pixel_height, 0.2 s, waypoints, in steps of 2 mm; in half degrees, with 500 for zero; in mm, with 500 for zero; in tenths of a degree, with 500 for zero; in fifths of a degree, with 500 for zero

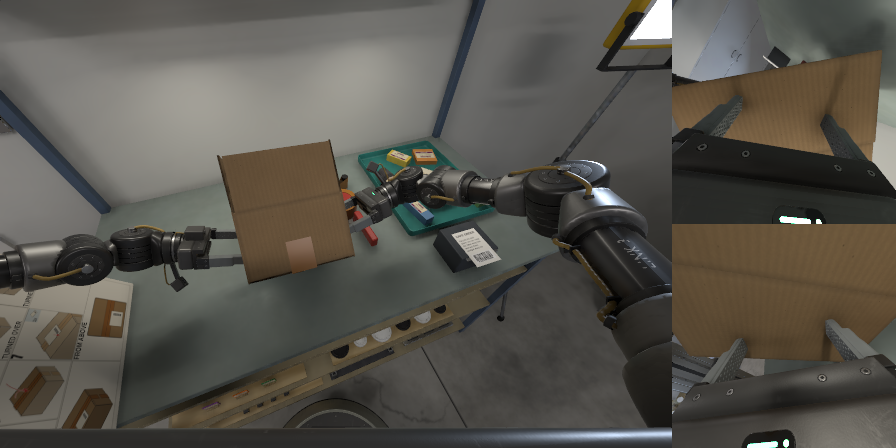R 7 485 426, -89 23 -40, -29 41 87, 110. L -215 485 350, 95 23 21, -29 40 87, 110. Base. Head 0 49. Camera 1509, 0 76 65, 100 0 0

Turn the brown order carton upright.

R337225502520496502500 L248250502516499510499 B500500500
